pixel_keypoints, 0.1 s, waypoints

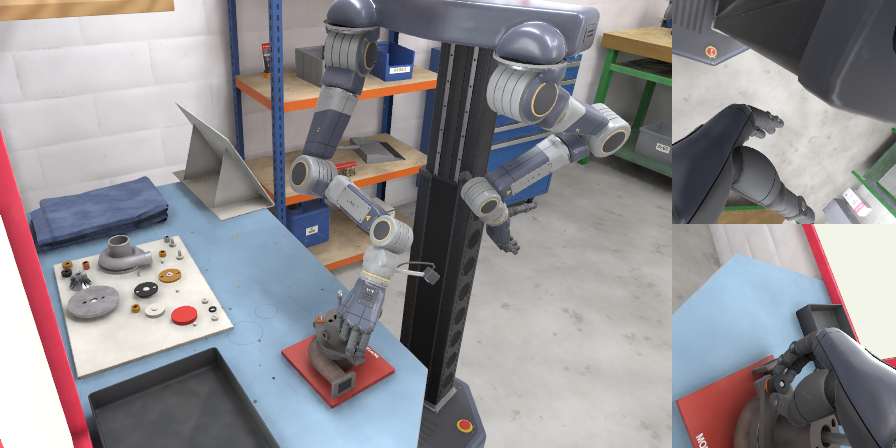R 44 248 1106, -21 81 55, -33 47 -82, 17, tips 13 31 124, 24 64 125, 6 62 124, -9 40 63, -21 39 57. L 468 -1 1380, 89 -7 45, 26 -73 -63, 96, tips 15 12 123, 21 -106 124, 4 -106 125, -13 -107 122, -28 -104 102. Base. Camera 869, 3 -86 -50

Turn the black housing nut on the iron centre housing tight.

R530623488525679490516684508t504515496i498491497m500495498r499500497l501501497 L647503500694472500672522499 B500500500
